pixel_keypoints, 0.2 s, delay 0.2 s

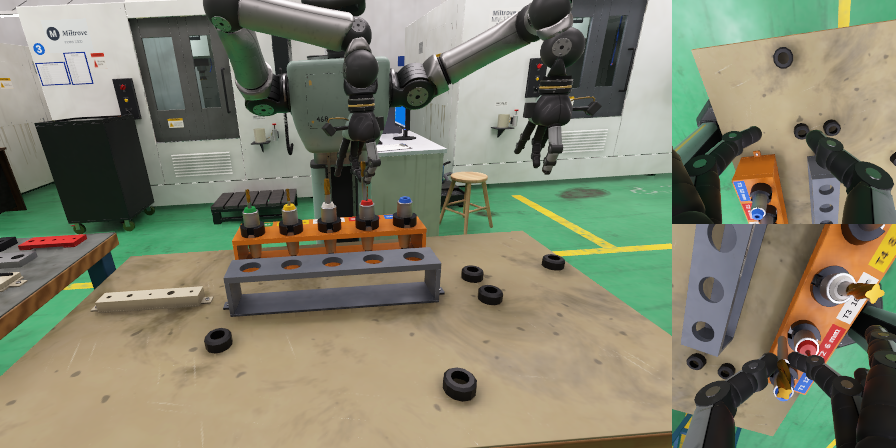R 65 -115 855, 5 93 36, -51 -28 82, 8, tips 0 -14 144, 23 83 144, 0 11 146, -23 79 144. L 463 -136 807, 4 93 37, -15 37 -92, 43, tips 0 31 145, 23 -102 129, 0 -30 147, -23 -103 129. Base. Camera 450, -5 -93 -36

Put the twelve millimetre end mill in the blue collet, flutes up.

R560344544563418546558416538t500505498i500500500m500491496r500500500 L713325500710413496698404504t500501500i500500500m500500500r500500500 B500500500
